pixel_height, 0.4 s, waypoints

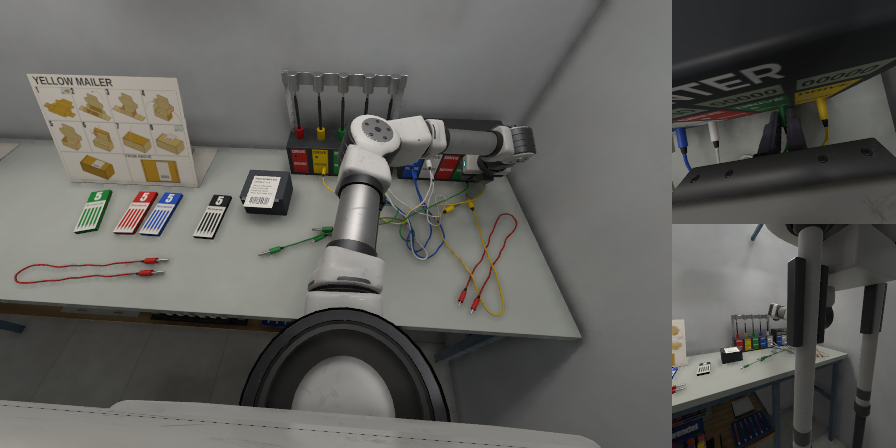R 401 542 571, 4 87 49, 100 -1 -7, 9. Base. Head 4 54. Camera 585, 0 81 59, 100 0 0

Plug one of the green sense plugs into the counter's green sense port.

R467175045500500500515 B500500500 E499500
